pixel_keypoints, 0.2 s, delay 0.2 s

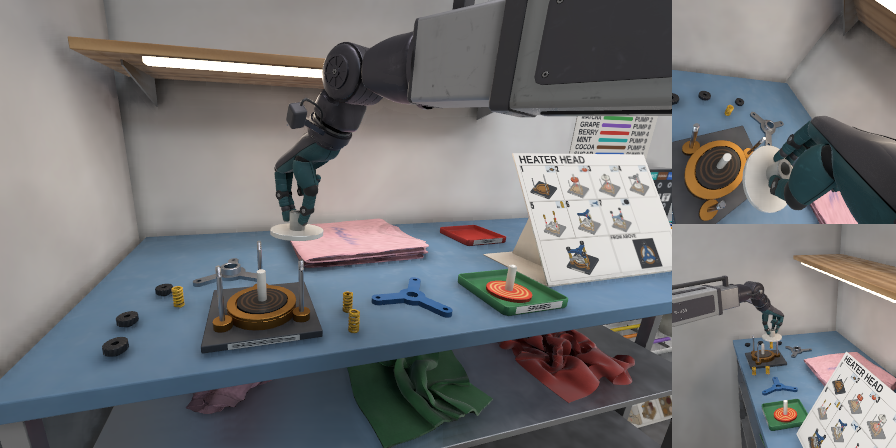R -66 -15 520, -2 96 26, -70 -20 69, 17, tips 15 30 122, 24 60 122, 7 63 123, -8 28 65, -17 31 57. Base. Camera 291, 2 -96 -26

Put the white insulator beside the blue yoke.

R503388626506488631498485608t501515495i499494498m499490496r500500499l500500501 B500500500
